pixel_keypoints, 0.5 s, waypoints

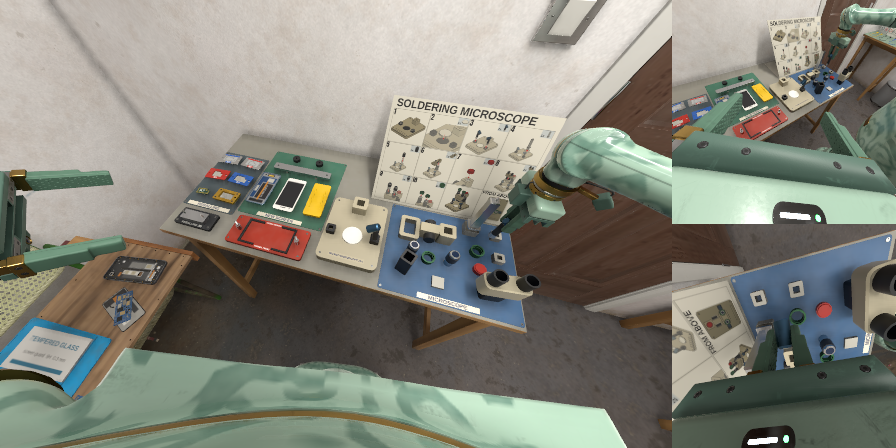R 417 -1 544, 0 56 83, -28 80 -54, 20. L -305 -20 296, 76 -22 61, 53 75 -40, 110. Base. Camera 1329, 0 -57 -82

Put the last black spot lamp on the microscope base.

R651458357620508375620519392 L121508500 B500500500
